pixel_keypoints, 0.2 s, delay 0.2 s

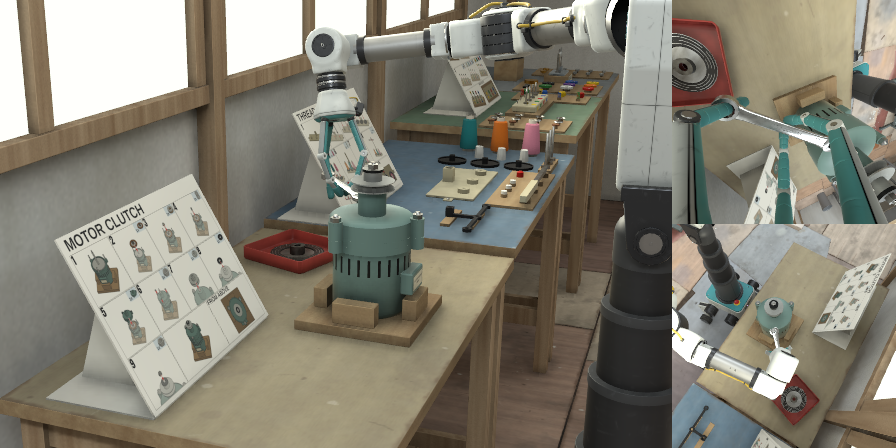R 13 -66 1913, 10 99 -2, 34 -5 -94, 39, tips 0 -66 199, 5 2 198, -5 2 199. Base. Camera 696, 1 -96 -29

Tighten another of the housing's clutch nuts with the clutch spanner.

R524361505523449501524447507t500501500i497500499m505500499 B500500500
